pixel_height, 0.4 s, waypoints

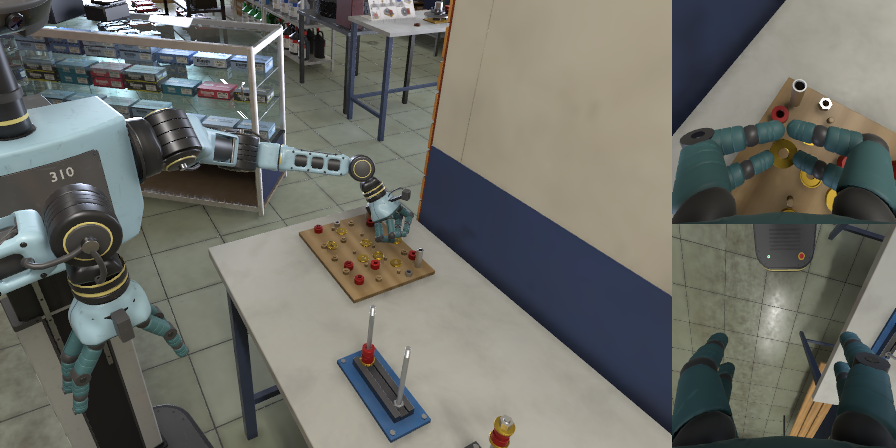R -252 510 407, 0 100 0, 74 0 67, 112, tips 19 -66 131, 19 66 131, -19 66 131, -19 -66 131. L 201 739 1009, 54 78 -32, -51 1 -86, 1, tips 19 10 105, 19 -7 104, -19 -17 109, -19 17 109. Base. Camera 802, 2 57 82, 100 -3 0

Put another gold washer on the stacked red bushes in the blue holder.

R127364292 L397252136499496500501t500499499i500500500m500512492r500489493 B500500500
